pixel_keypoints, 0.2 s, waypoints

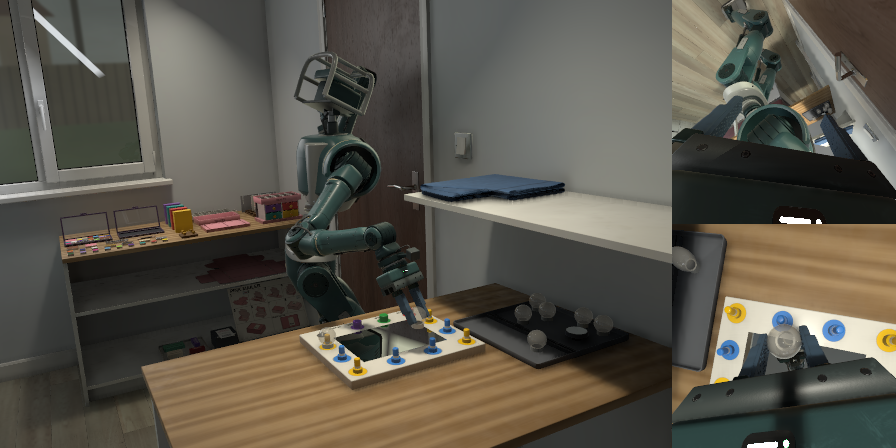R 192 216 1388, 41 90 -16, -67 18 -72, 42. L 10 -311 2399, 27 89 -36, 86 -39 -32, 110. Base. Camera 618, -6 -98 -21

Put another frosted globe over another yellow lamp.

R536572485565638481551647487 L493348500 B500500500
